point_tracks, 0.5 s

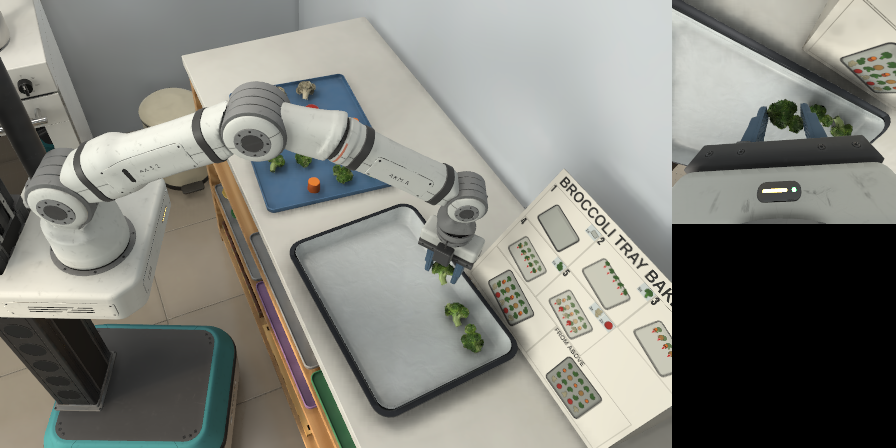R 213 93 1163, -3 62 78, 85 43 -31, 46. Base. Camera 1030, 4 -63 -78
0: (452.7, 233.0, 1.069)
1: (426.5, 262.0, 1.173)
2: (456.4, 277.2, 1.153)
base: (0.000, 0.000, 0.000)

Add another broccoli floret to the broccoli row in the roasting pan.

0: (449.8, 239.2, 1.086)
1: (425.2, 267.7, 1.190)
2: (452.7, 281.8, 1.171)
